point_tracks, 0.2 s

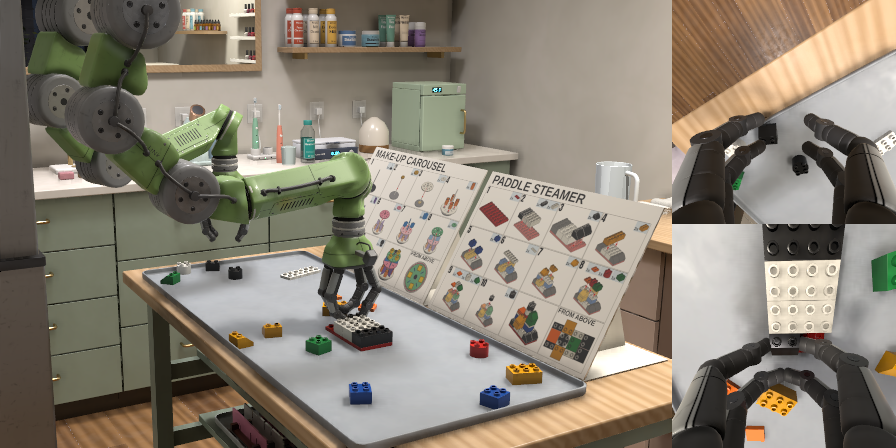R 23 164 1583, 0 98 21, -87 10 -48, 24, tips 18 -19 145, 18 21 145, -18 5 140, -18 -5 140. L -253 23 1981, 0 98 21, 100 1 -3, 43, tips 18 29 147, 18 -30 146, -18 -30 147, -18 30 147. Base. Camera 1348, 0 -98 -21
0: (347.5, 248.5, 1.558)
1: (357.6, 309.8, 1.594)
2: (336.9, 313.5, 1.572)
3: (0.018, -0.019, 0.145)
4: (0.018, 0.021, 0.145)
5: (-0.018, 0.005, 0.140)
6: (-0.018, -0.005, 0.140)
10: (224.2, 181.6, 1.956)
11: (239.1, 233.1, 1.980)
12: (211.9, 232.8, 1.982)
13: (0.018, 0.029, 0.147)
14: (0.018, -0.030, 0.146)
15: (-0.018, -0.030, 0.147)
16: (-0.018, 0.030, 0.147)
base: (0.000, 0.000, 0.000)

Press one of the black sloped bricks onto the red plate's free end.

0: (347.6, 250.5, 1.557)
1: (354.1, 312.2, 1.590)
2: (340.3, 314.7, 1.576)
3: (0.018, 0.007, 0.133)
4: (0.018, -0.018, 0.125)
5: (-0.018, -0.018, 0.126)
6: (-0.018, 0.018, 0.126)
10: (224.2, 181.6, 1.955)
11: (239.1, 233.0, 1.980)
12: (211.8, 232.7, 1.982)
